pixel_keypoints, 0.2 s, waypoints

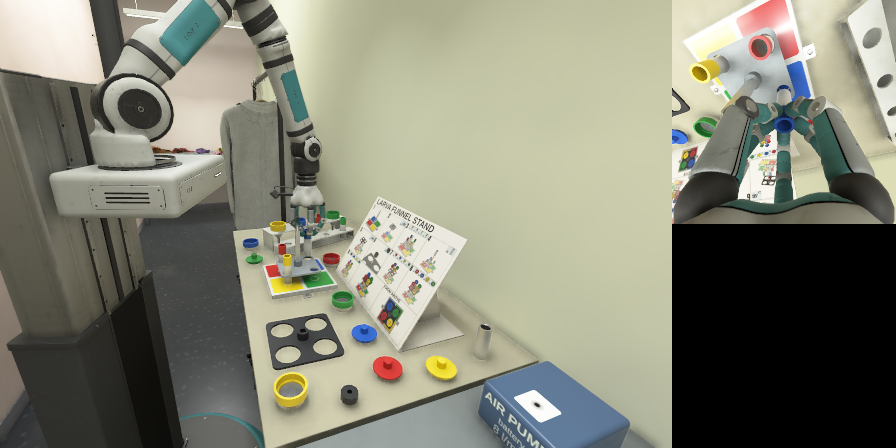R -89 23 968, -2 95 32, 81 -17 55, 19, tips 0 -17 146, 16 -6 145, 11 14 145, -11 14 146, -16 -6 145. Base. Camera 473, 2 -95 -32

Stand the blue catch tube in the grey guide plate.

R470456501467513505474511497t500509496i487502493m492490494r508490494l513503493 B500500500
